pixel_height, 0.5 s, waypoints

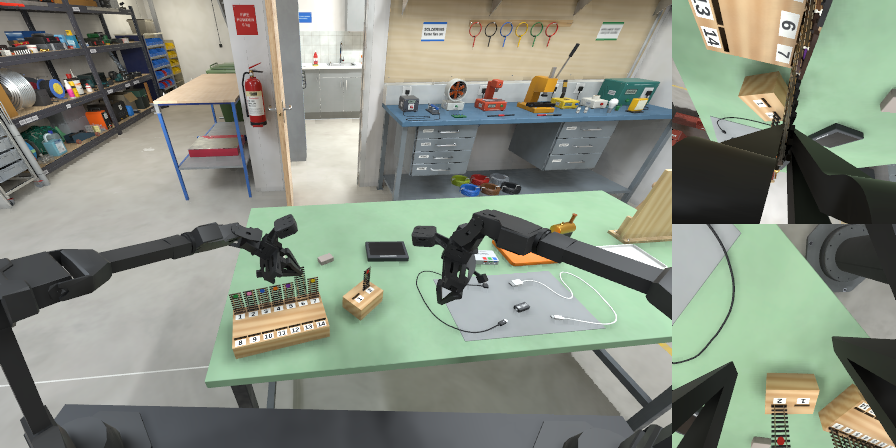R 247 510 475, -18 98 6, -41 -2 -91, 66. L -95 530 558, 68 72 17, -22 -2 97, 4. Camera 685, 0 56 83, 100 0 0

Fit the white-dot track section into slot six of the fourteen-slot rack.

R441289174 L298272148501500500496
